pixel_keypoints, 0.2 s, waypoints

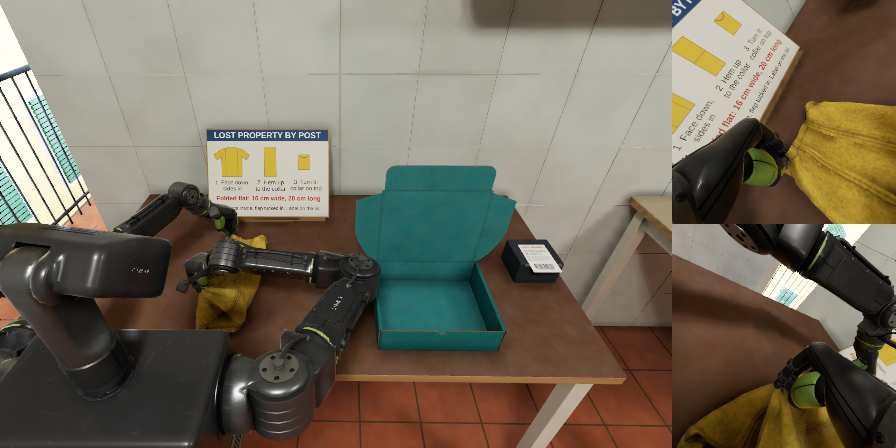R -359 170 981, -14 72 68, -77 -51 39, 0, tips 14 55 118, 21 48 123, 4 59 126, -13 49 122, -27 52 109. L -347 39 1190, -2 82 57, -62 44 -66, 0, tips 14 -50 120, 20 -58 125, 4 -53 123, -13 -52 122, -28 -53 109. Base. Camera 1572, -1 -80 -60

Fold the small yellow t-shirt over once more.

R360552503t507523484i498485491m501485493r500500500l500500500 L387469500t507471480i500524489m501508496r500500500
